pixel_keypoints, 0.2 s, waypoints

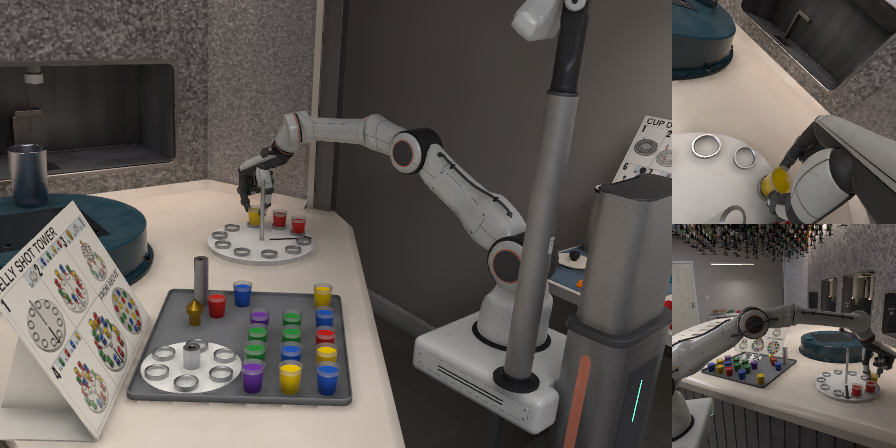R -237 -47 2064, -6 94 33, -78 -25 57, 20, tips 21 38 176, 22 94 178, 9 64 89, -15 61 79, -31 59 72. Camera 719, 6 -94 -33

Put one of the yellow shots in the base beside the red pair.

R420420501422480503416476499t500505499i500495499m500499501r500500500l501499501
